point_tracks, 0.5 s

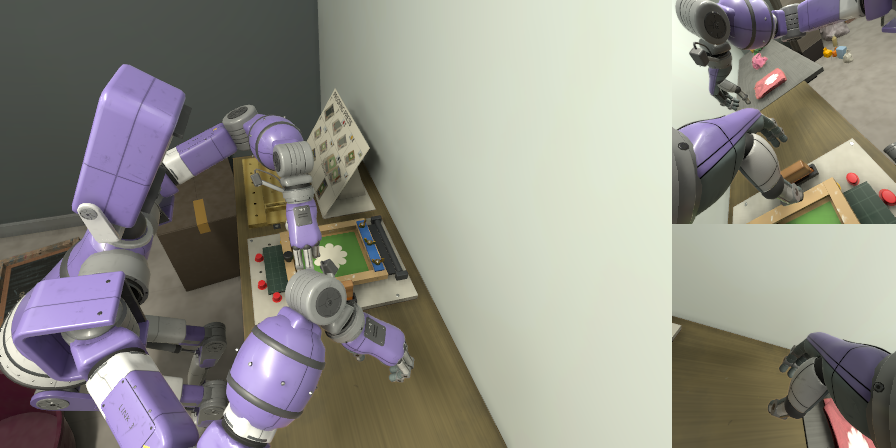R 75 244 646, 0 70 71, 98 14 -13, 46, tips 15 17 125, 21 77 126, 4 77 126, -13 77 122. L -80 74 806, -2 67 74, -26 -72 64, 70, tips 15 -4 124, 23 -89 125, 6 -89 125, -10 -40 66. Base. Camera 822, 0 -71 -71
0: (383.2, 324.5, 0.561)
1: (358.7, 354.4, 0.651)
2: (394.8, 361.2, 0.642)
3: (0.015, 0.017, 0.125)
4: (0.021, 0.077, 0.126)
5: (0.004, 0.077, 0.126)
6: (-0.013, 0.077, 0.122)
10: (296.5, 220.0, 0.717)
11: (295.9, 240.8, 0.835)
12: (303.7, 272.0, 0.777)
13: (0.015, -0.004, 0.124)
14: (0.023, -0.089, 0.125)
15: (0.006, -0.089, 0.125)
16: (-0.010, -0.040, 0.066)
base: (0.000, 0.000, 0.000)

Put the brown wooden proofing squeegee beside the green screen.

done
